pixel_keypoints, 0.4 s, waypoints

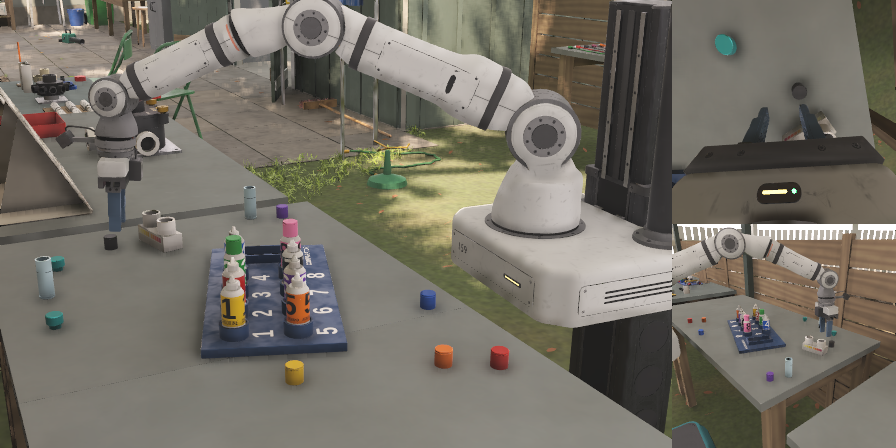R -392 -7 1537, -5 95 30, -10 -31 95, 44. Base. Camera 1383, -1 -95 -32

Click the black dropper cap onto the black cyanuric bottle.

R273398517272503517276487516
